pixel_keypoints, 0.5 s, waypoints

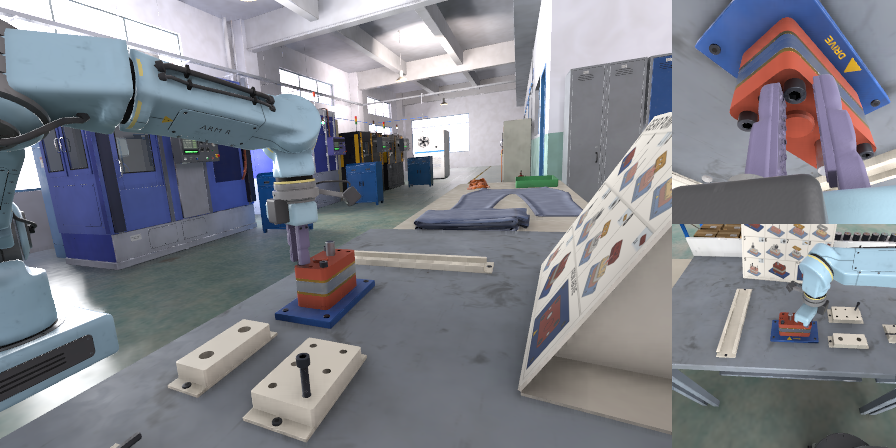R -53 50 553, 8 98 18, -55 -11 83, 17. Camera 237, -8 -98 -18

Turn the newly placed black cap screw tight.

R461426504480539525458540483
